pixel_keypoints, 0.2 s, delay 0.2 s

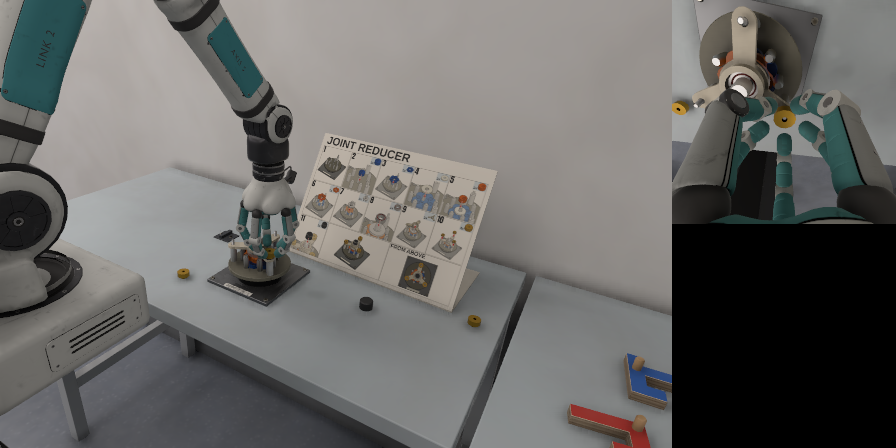R -135 45 948, -5 90 43, 26 43 -86, 34, tips 0 -25 147, 24 -8 146, 15 20 146, -14 20 146, -24 -8 147. Base. Camera 565, 5 -90 -43

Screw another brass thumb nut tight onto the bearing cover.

R410426483411497495427515502t500499500i501500500m500501500r500501500l499500500 B500500500
